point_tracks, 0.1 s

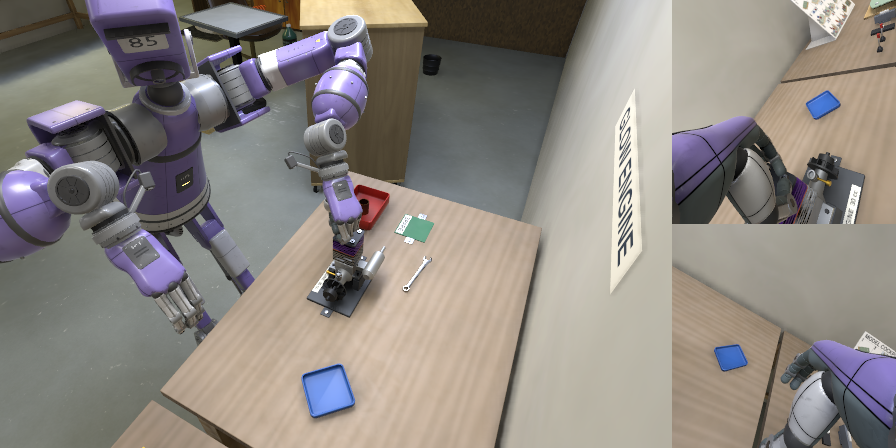R -255 127 653, 0 74 68, 78 42 -46, 69, tips 15 5 125, 21 89 125, 4 89 126, -12 89 122. L 7 30 909, 1 73 68, -41 -62 67, 0, tips 18 -35 106, 18 -56 108, 6 -44 65, -10 -42 57. Base. Camera 796, -1 -74 -68
0: (154.1, 250.5, 0.572)
1: (160.8, 288.1, 0.674)
2: (194.1, 316.0, 0.633)
3: (0.015, 0.005, 0.125)
4: (0.021, 0.089, 0.125)
5: (0.004, 0.089, 0.126)
6: (-0.012, 0.089, 0.122)
10: (338.2, 195.0, 0.828)
11: (336.4, 233.7, 0.916)
12: (340.1, 239.4, 0.903)
13: (0.018, -0.035, 0.106)
14: (0.018, -0.056, 0.108)
15: (0.006, -0.044, 0.065)
16: (-0.010, -0.042, 0.057)
base: (0.000, 0.000, 0.000)

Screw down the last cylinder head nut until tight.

0: (153.9, 250.6, 0.572)
1: (160.5, 288.2, 0.674)
2: (193.9, 316.2, 0.633)
6: (-0.012, 0.088, 0.122)
10: (338.4, 195.3, 0.828)
11: (337.8, 233.8, 0.917)
12: (338.8, 240.0, 0.903)
13: (0.019, -0.044, 0.102)
14: (0.020, -0.046, 0.103)
15: (0.006, -0.044, 0.063)
